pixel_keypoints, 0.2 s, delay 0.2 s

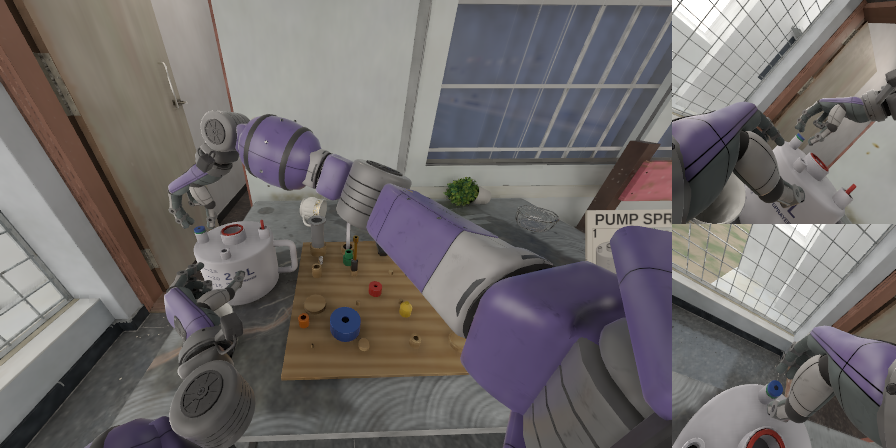R -309 -5 516, -4 86 50, -99 -10 10, 39, tips 15 20 125, 23 74 126, 6 74 125, -10 41 65. L -219 90 427, 7 -39 92, 98 21 2, 41, tips 15 -8 125, 15 -86 126, 6 -44 75, -10 -40 66. Base. Head -48 31. Camera 444, 0 -86 -51

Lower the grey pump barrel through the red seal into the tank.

R372399519406480513366475521t500480500i500520499m500520500r500500500 L336646500397575500367565500t500500500i500501500m500500500r500500500 B500500500 E500500
